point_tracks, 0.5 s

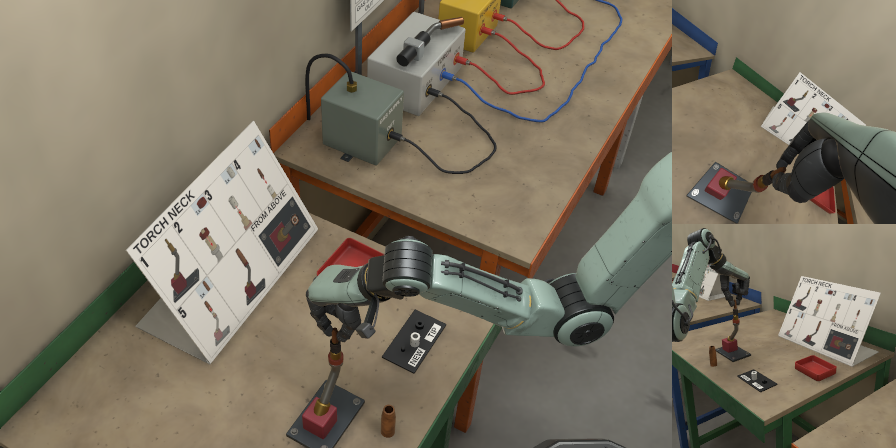R -1 183 1471, 2 68 73, -83 -40 40, 0, tips 19 43 148, 22 68 151, 8 52 79, -13 49 70. Camera 1434, -2 -68 -73
0: (332.6, 285.6, 1.383)
1: (339.0, 331.9, 1.467)
2: (329.4, 326.6, 1.475)
3: (0.019, 0.043, 0.148)
4: (0.022, 0.068, 0.151)
5: (0.008, 0.052, 0.079)
6: (-0.013, 0.049, 0.070)

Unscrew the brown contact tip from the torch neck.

0: (332.4, 285.5, 1.382)
1: (339.5, 328.3, 1.471)
2: (328.1, 330.1, 1.469)
3: (0.023, 0.058, 0.143)
4: (0.025, 0.052, 0.145)
5: (0.008, 0.053, 0.076)
6: (-0.013, 0.052, 0.067)
